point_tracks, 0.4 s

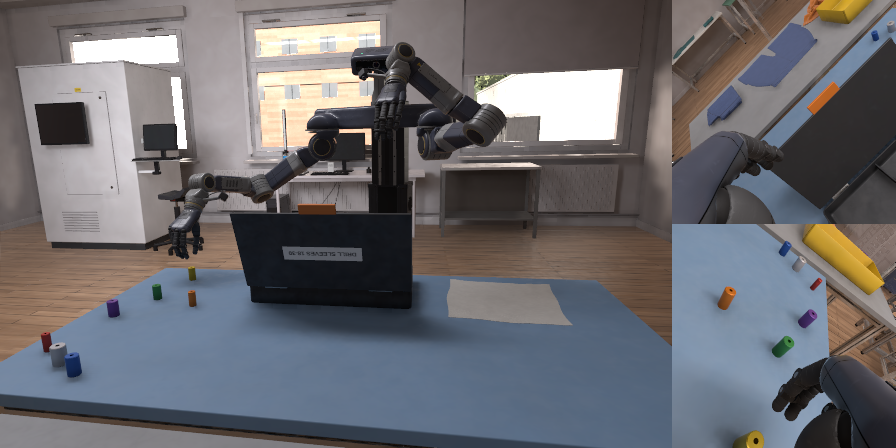R -465 91 1431, 3 98 21, -37 21 -91, 34, tips 15 22 124, 23 71 125, 6 71 126, -10 40 66, -21 39 60. L 133 -241 1216, 3 98 21, 36 -21 91, 96, tips 15 12 123, 21 -106 124, 4 -106 125, -13 -107 122, -28 -104 102. Base. Camera 470, -3 -98 -21
0: (184.7, 214.5, 1.406)
1: (194.1, 249.4, 1.456)
2: (182.9, 253.9, 1.407)
3: (0.015, 0.022, 0.124)
4: (0.023, 0.071, 0.125)
5: (0.006, 0.071, 0.126)
6: (-0.010, 0.040, 0.066)
7: (-0.021, 0.039, 0.060)
10: (383.9, 87.4, 1.190)
11: (389.6, 133.1, 1.269)
12: (378.4, 134.4, 1.163)
13: (0.015, 0.012, 0.123)
14: (0.021, -0.106, 0.124)
15: (0.004, -0.106, 0.125)
16: (-0.013, -0.107, 0.122)
17: (-0.028, -0.104, 0.102)
base: (0.000, 0.000, 0.000)

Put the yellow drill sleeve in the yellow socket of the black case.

0: (185.5, 218.2, 1.408)
1: (194.8, 253.3, 1.452)
2: (183.4, 256.9, 1.416)
3: (0.015, 0.027, 0.124)
4: (0.023, 0.067, 0.125)
5: (0.006, 0.067, 0.125)
7: (-0.021, 0.040, 0.059)
10: (383.8, 87.5, 1.190)
11: (389.6, 133.2, 1.268)
12: (378.3, 134.4, 1.163)
